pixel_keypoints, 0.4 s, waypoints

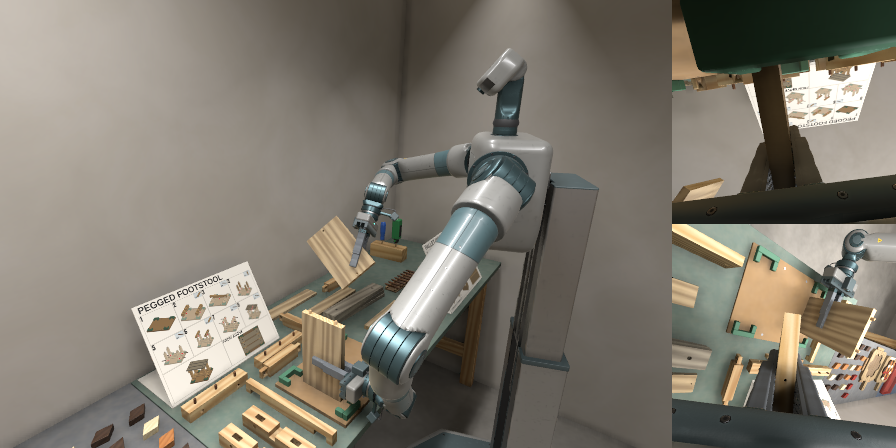R 63 136 1293, -30 93 -20, -31 -29 -90, 18. L -48 389 1109, -80 -20 56, -60 24 -77, 18. Base. Camera 823, 1 -95 -31

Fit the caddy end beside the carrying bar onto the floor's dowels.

R528519430503562425501557440 L517725500480702506485696494 B500500500
